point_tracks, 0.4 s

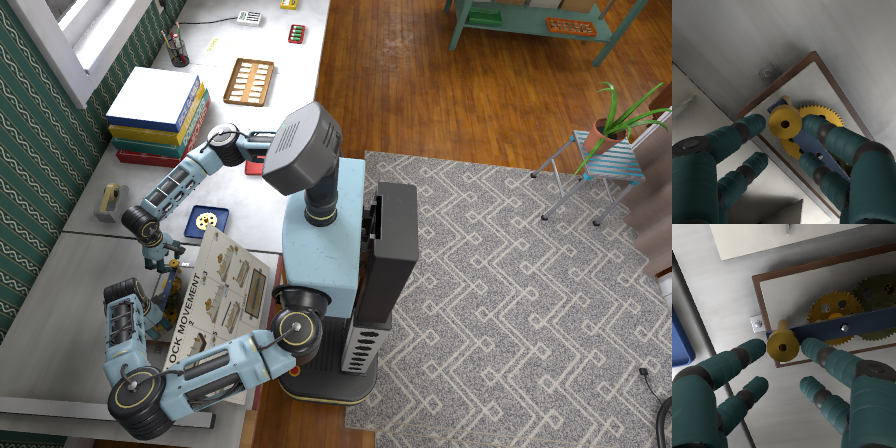R -515 112 1150, -7 53 85, -27 81 -53, 27, tips 19 -22 131, 19 22 131, -19 22 131, -19 -22 131. L -498 279 1050, -7 52 85, -72 -61 32, 28, tips 19 22 131, 19 -22 131, -19 -22 131, -19 22 131. Base. Camera 1166, 7 -53 -85
0: (153.1, 240.5, 1.048)
1: (170.3, 253.2, 1.162)
2: (162.4, 266.4, 1.138)
3: (0.019, -0.022, 0.131)
4: (0.019, 0.022, 0.131)
5: (-0.019, 0.022, 0.131)
6: (-0.019, -0.022, 0.131)
10: (140.3, 308.9, 0.948)
11: (151.4, 317.1, 1.057)
12: (161.3, 329.1, 1.042)
13: (0.019, 0.022, 0.131)
14: (0.019, -0.022, 0.131)
15: (-0.019, -0.022, 0.131)
16: (-0.019, 0.022, 0.131)
base: (0.000, 0.000, 0.000)

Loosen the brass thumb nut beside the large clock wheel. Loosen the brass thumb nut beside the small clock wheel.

0: (153.2, 240.5, 1.049)
1: (169.9, 253.8, 1.161)
2: (163.1, 265.3, 1.140)
3: (0.019, -0.018, 0.131)
4: (0.019, 0.017, 0.131)
5: (-0.019, 0.018, 0.131)
6: (-0.019, -0.018, 0.131)
10: (140.5, 308.5, 0.948)
11: (151.9, 317.9, 1.057)
12: (160.5, 328.1, 1.043)
13: (0.019, 0.017, 0.131)
14: (0.019, -0.017, 0.131)
15: (-0.019, -0.017, 0.131)
16: (-0.019, 0.017, 0.131)
